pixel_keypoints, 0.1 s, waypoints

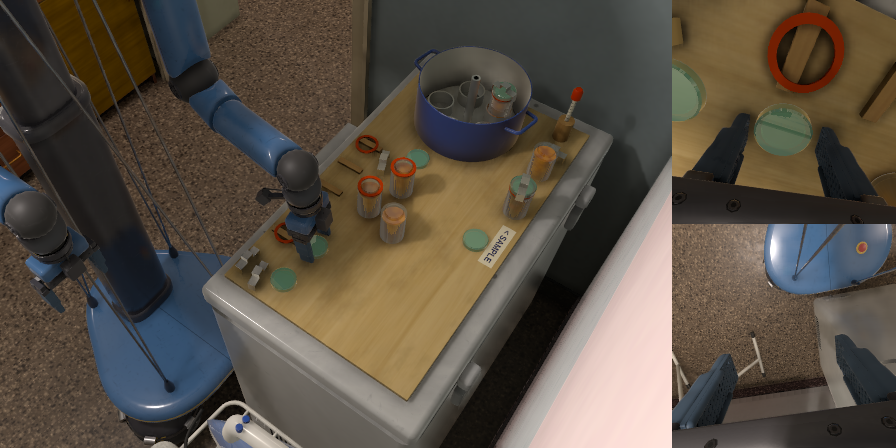R -480 113 1203, 1 57 82, 59 -66 46, 94. L -43 39 1340, 12 61 78, 45 -74 51, 64. Base. Camera 2000, -1 -57 -82

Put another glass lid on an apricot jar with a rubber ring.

R220537500 L470473502488505502469551502 B500500500
